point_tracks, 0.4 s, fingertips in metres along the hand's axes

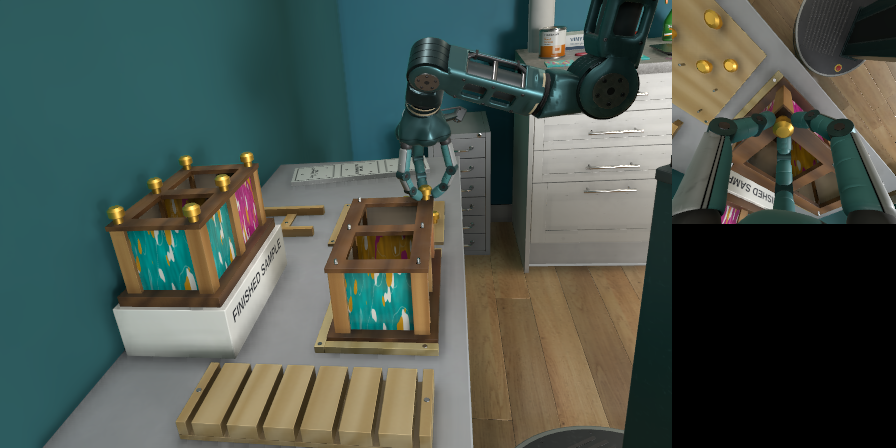R 164 -64 1017, 11 91 40, 8 40 -91, 22, tips 0 -21 152, 16 9 152, -16 9 152. Base. Camera 525, -11 -91 -40
0: (421.5, 124.1, 0.968)
1: (421.8, 184.5, 1.036)
2: (427.0, 192.3, 0.998)
3 thumb: (0.000, -0.021, 0.152)
4 index: (0.016, 0.009, 0.152)
5 middle: (-0.016, 0.009, 0.152)
base: (0.000, 0.000, 0.000)

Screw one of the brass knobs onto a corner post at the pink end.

0: (421.1, 123.7, 0.969)
1: (424.1, 183.0, 1.040)
2: (424.4, 192.9, 0.995)
3 thumb: (0.000, -0.024, 0.152)
4 index: (0.020, 0.011, 0.152)
5 middle: (-0.020, 0.011, 0.153)
